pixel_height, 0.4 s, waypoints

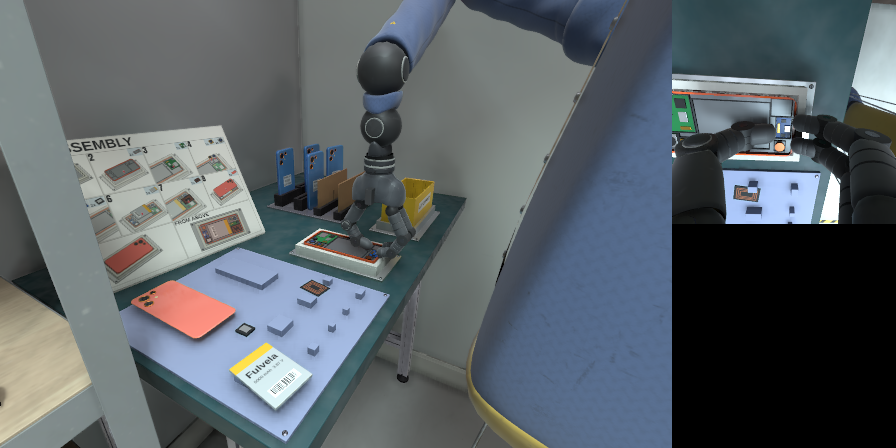R 89 337 640, 2 100 -1, 87 -2 -50, 18, tips 0 -21 158, 15 19 160, -15 19 160. Camera 366, 0 39 92, 100 -1 0

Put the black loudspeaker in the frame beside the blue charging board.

R372246044500504500504t500498500i500502500m500502500
